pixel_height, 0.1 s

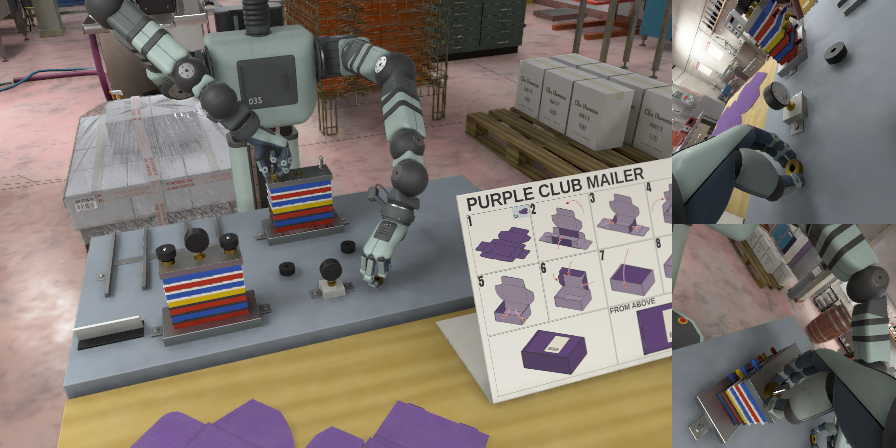R -155 494 1104, 1 100 -2, 90 0 44, 15, tips 12 24 105, 20 53 106, 5 51 106, -8 36 47. L 52 636 903, 0 100 0, 60 0 80, 16, tips 13 -24 105, 20 -52 105, 5 -53 105, -8 -34 52. Base. Camera 648, -2 49 87, 100 4 0

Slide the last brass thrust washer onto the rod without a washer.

R273171155500500500486t500504499i500498500m500498499r500500500 L376274018500500500485t500494499i499502500m500503499r500500499 B500500500
